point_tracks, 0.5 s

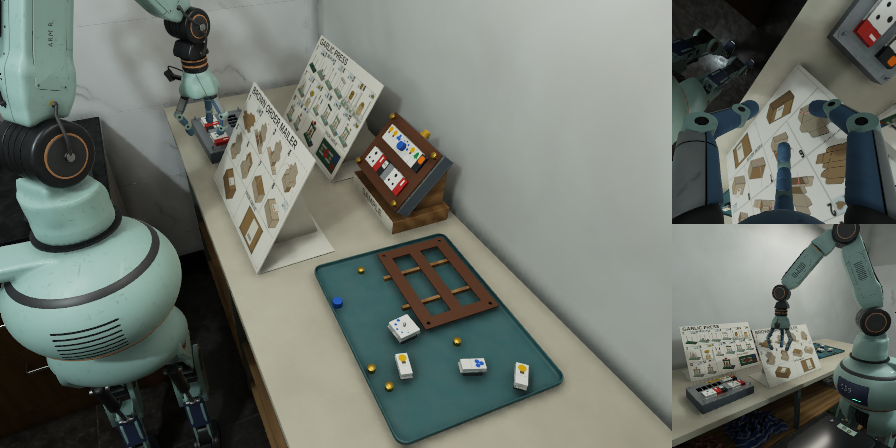R -326 -247 1224, 0 76 65, 85 -34 41, 65, tips 0 -41 146, 35 20 147, -35 20 146. Base. Camera 792, 0 -77 -64
0: (197.0, 79.6, 1.147)
1: (189.3, 129.4, 1.207)
2: (221.4, 120.7, 1.242)
3: (0.000, -0.041, 0.146)
4: (0.035, 0.020, 0.147)
5: (-0.035, 0.020, 0.146)
base: (0.000, 0.000, 0.000)

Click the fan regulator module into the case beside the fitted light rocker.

0: (210.2, 90.8, 1.027)
1: (199.9, 140.6, 1.103)
2: (237.3, 140.6, 1.104)
